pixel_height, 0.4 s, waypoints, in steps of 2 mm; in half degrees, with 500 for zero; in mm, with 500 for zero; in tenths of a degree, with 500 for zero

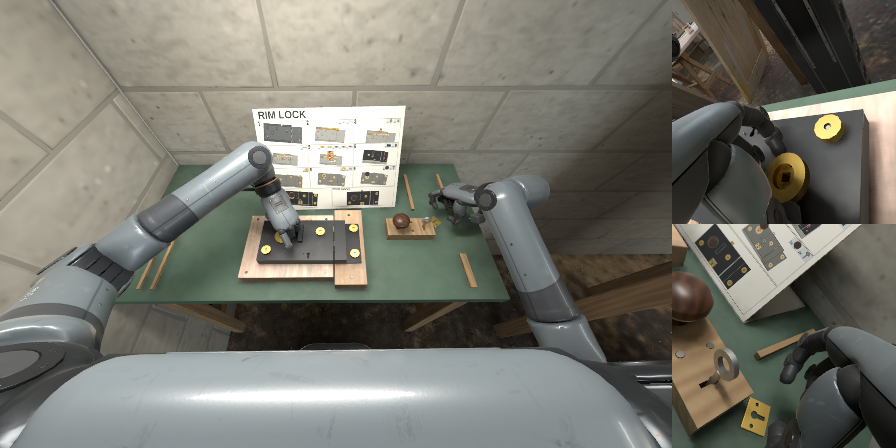R 322 548 398, -1 100 2, -45 -2 89, 22, tips 18 20 109, 26 73 111, 6 44 74, -13 40 66. L -142 544 313, -1 100 -1, -61 0 79, 27, tips 17 -17 108, 27 -76 109, 6 -45 64, -14 -42 56. Base. Camera 1454, 0 84 55, 100 0 0

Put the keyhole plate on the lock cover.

R442212453500500500501t500499499i500500498m500500501r500499501 L279230469500493500499t500500500i500500500m500501505r500501504 B500500500
